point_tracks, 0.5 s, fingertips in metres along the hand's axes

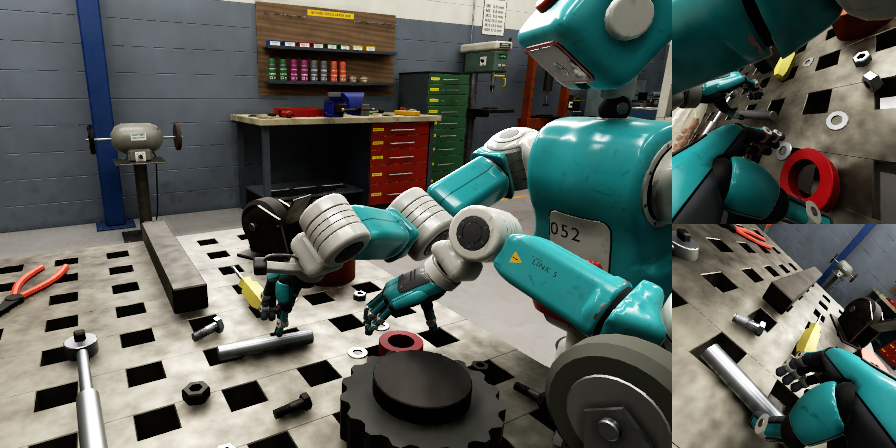R -79 122 579, -23 96 15, -45 -25 86, 34, tips 10 9 82, 14 53 83, 3 53 83, -8 53 80, -19 54 72. L 83 126 574, 1 88 48, 98 8 -16, 63, tips 10 8 81, 14 -69 82, 3 -70 83, -8 -70 80, -19 -69 68. Camera 315, 1 -96 -27
0: (293.4, 228.8, 0.560)
1: (279.8, 329.9, 0.556)
2: (265.5, 311.5, 0.602)
3 thumb: (0.010, 0.009, 0.082)
4 index: (0.014, 0.053, 0.083)
5 middle: (0.003, 0.053, 0.083)
6 ring: (-0.008, 0.053, 0.080)
7 little: (-0.019, 0.054, 0.072)
10: (407.9, 240.8, 0.517)
11: (435.5, 327.7, 0.567)
12: (368.0, 320.1, 0.581)
13 thumb: (0.010, 0.008, 0.081)
14 index: (0.014, -0.069, 0.082)
15 middle: (0.003, -0.070, 0.083)
16 ring: (-0.008, -0.070, 0.080)
17 little: (-0.019, -0.069, 0.068)

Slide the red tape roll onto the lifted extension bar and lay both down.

0: (287.6, 251.4, 0.564)
1: (272.4, 349.7, 0.565)
2: (261.7, 334.0, 0.601)
3 thumb: (0.010, 0.015, 0.082)
4 index: (0.014, 0.047, 0.083)
5 middle: (0.003, 0.047, 0.083)
6 ring: (-0.008, 0.047, 0.080)
7 little: (-0.018, 0.046, 0.072)
10: (406.7, 264.0, 0.525)
11: (434.0, 347.6, 0.575)
12: (367.5, 339.6, 0.589)
